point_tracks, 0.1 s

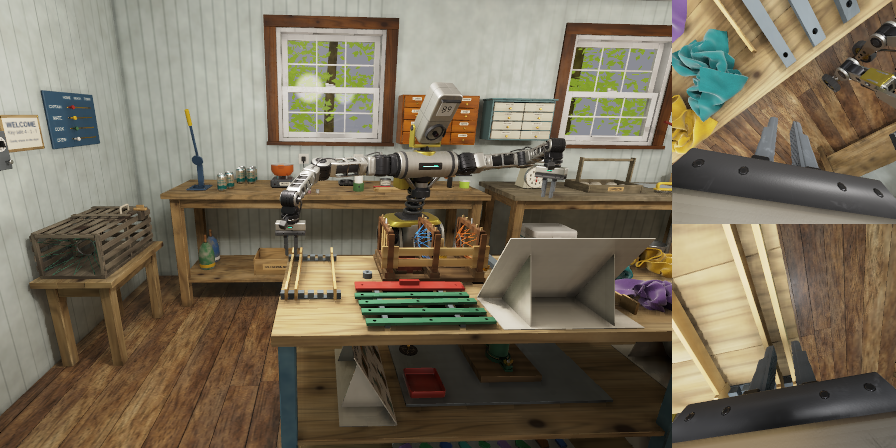R -171 107 1398, -1 96 28, -100 0 -4, 22. L 912 -126 1577, -1 96 28, -69 -21 69, 19. Base. Camera 1403, 1 -96 -28
0: (289.5, 220.9, 1.364)
1: (295.8, 250.9, 1.399)
2: (284.8, 251.0, 1.397)
10: (551.1, 165.9, 1.543)
11: (541.2, 193.0, 1.590)
12: (551.0, 194.5, 1.564)
base: (0.000, 0.000, 0.000)

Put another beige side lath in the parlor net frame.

0: (289.6, 226.9, 1.372)
1: (295.8, 256.7, 1.406)
2: (284.9, 256.8, 1.404)
10: (551.0, 165.9, 1.543)
11: (541.2, 193.0, 1.591)
12: (551.0, 194.4, 1.564)
